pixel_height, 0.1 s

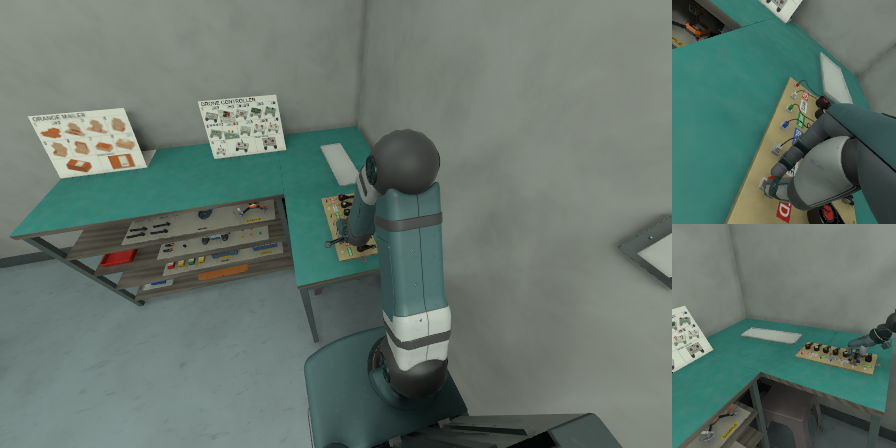R 17 712 537, -9 99 7, -13 -9 99, 0, tips 14 39 125, 16 56 125, 7 45 63. Base. Head -14 49. Camera 746, 0 75 66, 100 0 0

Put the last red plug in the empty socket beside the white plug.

R339239032499497497500t502510497i502491497m500500500 B500500500
